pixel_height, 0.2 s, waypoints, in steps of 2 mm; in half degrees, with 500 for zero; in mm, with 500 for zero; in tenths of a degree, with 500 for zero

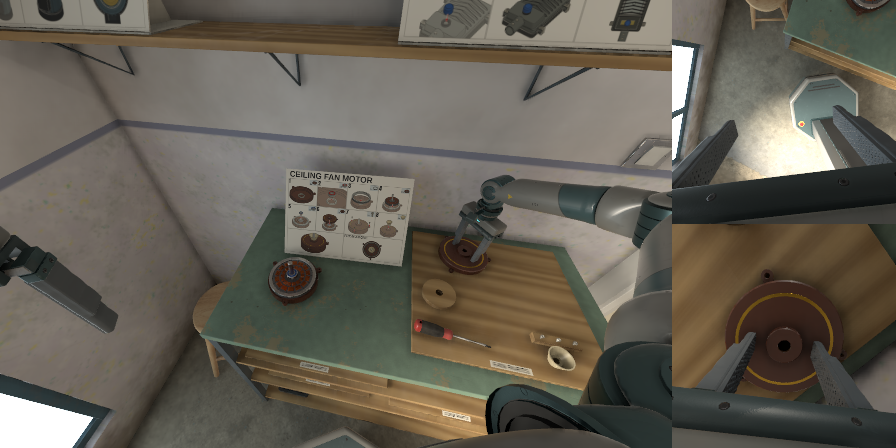R 451 687 568, 0 100 0, -42 0 91, 75. L -359 315 124, 0 100 0, 96 0 29, 128. Base. Camera 1593, 0 70 71, 100 0 0

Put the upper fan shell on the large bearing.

R464249451 L040335639 B500500500
